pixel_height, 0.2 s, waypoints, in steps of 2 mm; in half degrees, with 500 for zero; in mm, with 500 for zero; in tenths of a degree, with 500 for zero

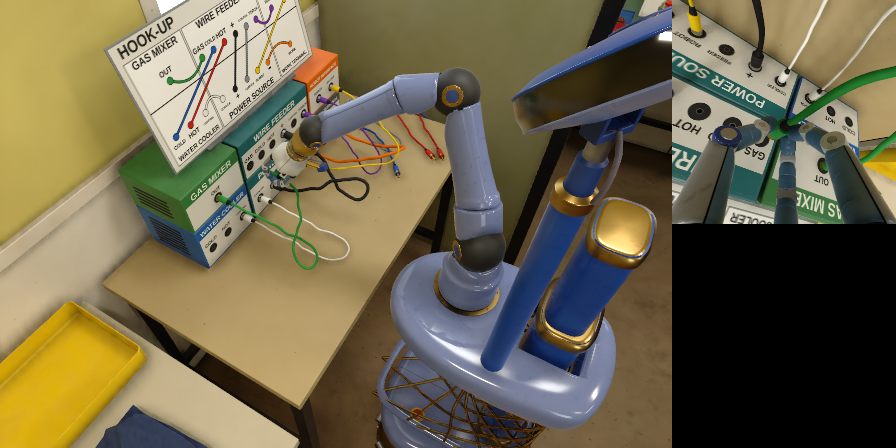R -204 899 939, -51 81 29, -51 0 -86, 10, tips 0 -17 148, 5 10 146, -6 9 146. Base. Camera 1911, -3 76 64, 100 4 0

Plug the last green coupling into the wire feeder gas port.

R267172503500501500530t500537475i469473466m532473465
